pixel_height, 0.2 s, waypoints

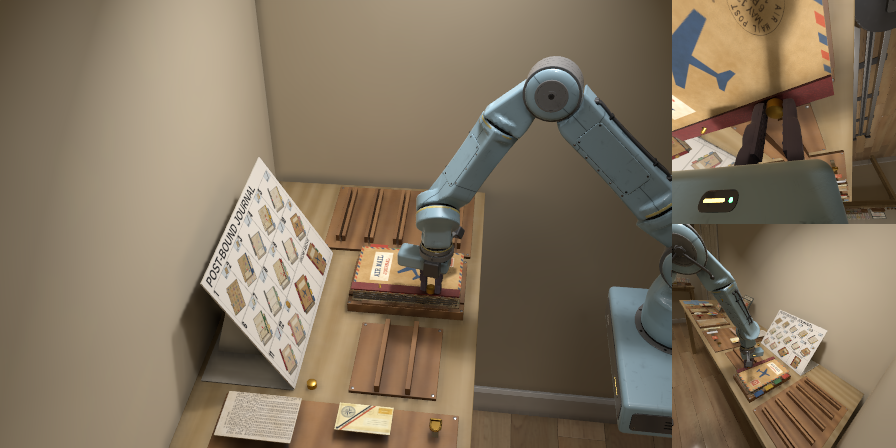R 145 1176 1307, -1 100 -1, 93 0 -35, 19. Base. Camera 1240, -3 61 79, 100 5 0

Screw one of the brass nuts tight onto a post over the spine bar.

R433287064500558499481
